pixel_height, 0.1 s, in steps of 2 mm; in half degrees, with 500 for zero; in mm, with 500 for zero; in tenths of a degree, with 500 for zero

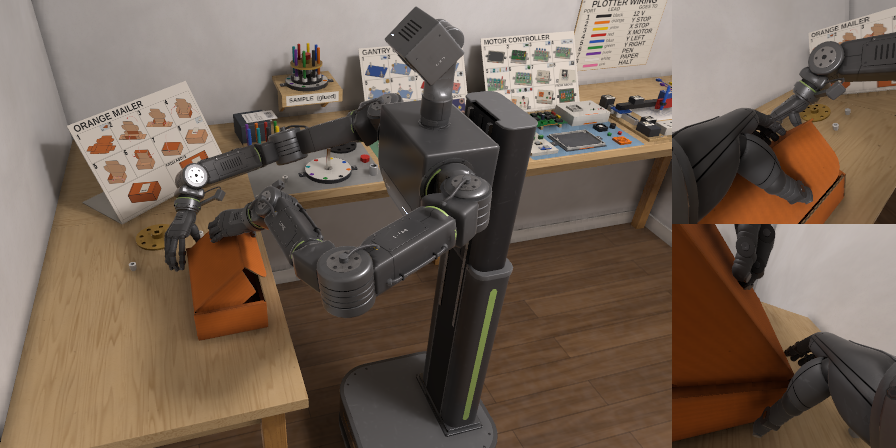R -349 859 1073, 19 94 -29, -35 -21 -91, 81, tips 13 -10 103, 17 88 105, 3 90 105, -11 90 102, -23 85 87. L -233 769 1061, -12 88 46, 99 15 -3, 72, tips 13 4 105, 18 -81 105, 3 -81 105, -11 -81 102, -23 -82 89. Base. Camera 1769, 0 57 82, 100 -1 0

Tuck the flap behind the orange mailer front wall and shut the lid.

R195260452503499501500t500500500i500502500m500500500r500500500l499503498 L231237492498500507485t498496500i500500500m500501500r500501500l499500500 B500500500
